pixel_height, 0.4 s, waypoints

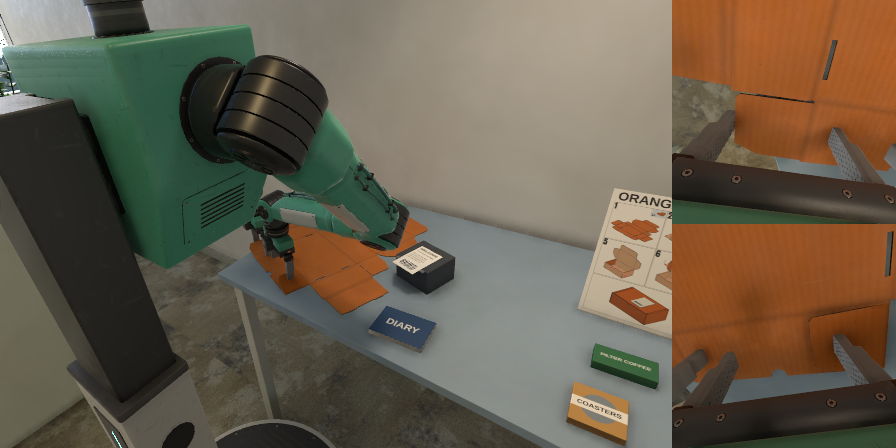R -220 684 996, -6 99 11, 51 12 -85, 104. L -306 699 1138, 1 100 -2, 50 -2 -87, 101. Base. Camera 712, -4 49 87, 100 8 0

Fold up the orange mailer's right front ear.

R282266020502500502501 L262247005503500502496 B500500500
